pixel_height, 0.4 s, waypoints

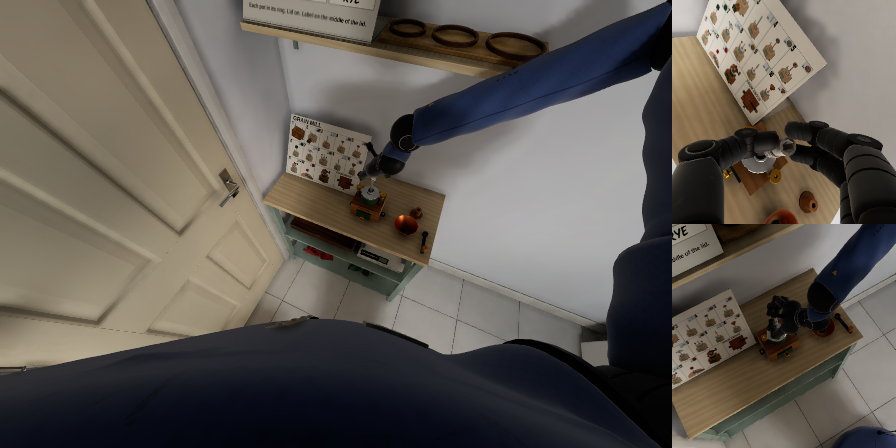R 149 655 661, -3 74 67, 85 -33 41, 8, tips 0 -17 159, 15 10 158, -15 16 160. Base. Camera 930, 0 86 52, 100 0 0

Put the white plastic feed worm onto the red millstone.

R372168265500500500492t500503498i500500499m500493497 B500500500
